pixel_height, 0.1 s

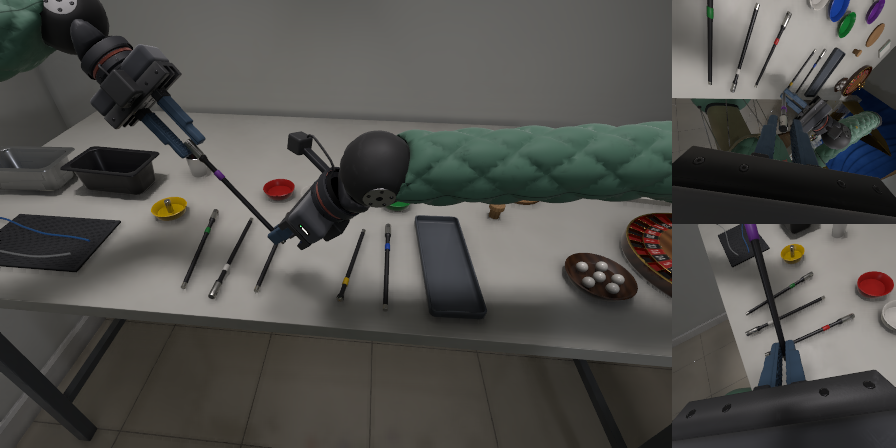R -87 366 423, -65 71 27, 39 0 92, 7. L -212 239 475, 65 71 -27, 76 -63 17, 20. Camera 462, 0 64 77, 100 0 0

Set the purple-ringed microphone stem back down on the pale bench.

R279232096500500500493 L188141223537540485500
